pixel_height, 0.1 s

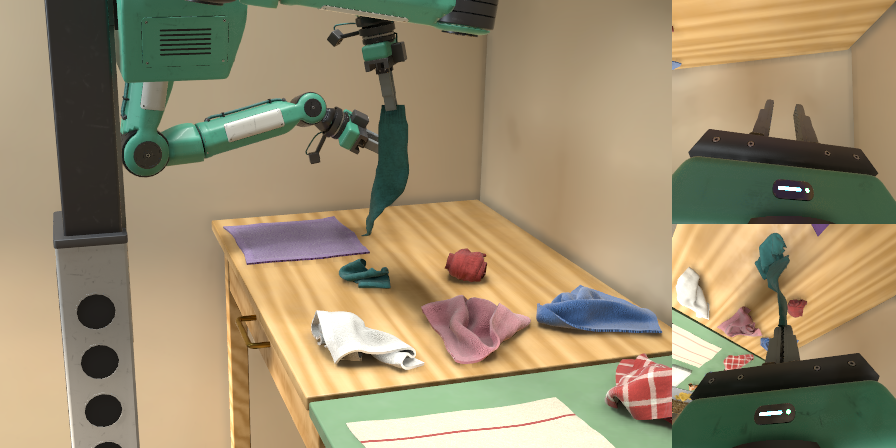R 107 347 1897, 20 98 -7, 27 1 96, 2. L 117 498 2159, 87 46 19, -9 -23 97, 30. Base. Camera 846, 0 30 95, 100 0 0

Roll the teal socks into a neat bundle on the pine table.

R390102500500500500501 L387148348 B500500500
